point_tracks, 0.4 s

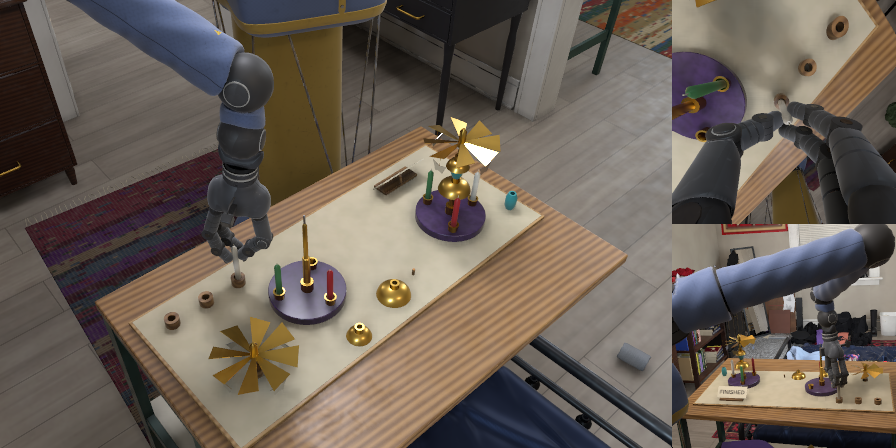R -186 49 1260, -12 73 67, -97 -24 9, 0, tips 0 -11 176, 15 13 178, -15 4 175. Base. Camera 1800, 0 -72 -69
0: (238.2, 201.0, 1.179)
1: (241.5, 250.2, 1.259)
2: (231.4, 247.6, 1.261)
3: (0.000, -0.011, 0.176)
4: (0.015, 0.013, 0.178)
5: (-0.015, 0.004, 0.175)
base: (0.000, 0.000, 0.000)

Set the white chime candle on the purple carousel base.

0: (259.8, 173.1, 1.150)
1: (261.4, 226.0, 1.228)
2: (250.5, 224.7, 1.227)
3: (0.000, -0.005, 0.173)
4: (0.015, 0.003, 0.174)
5: (-0.015, 0.003, 0.175)
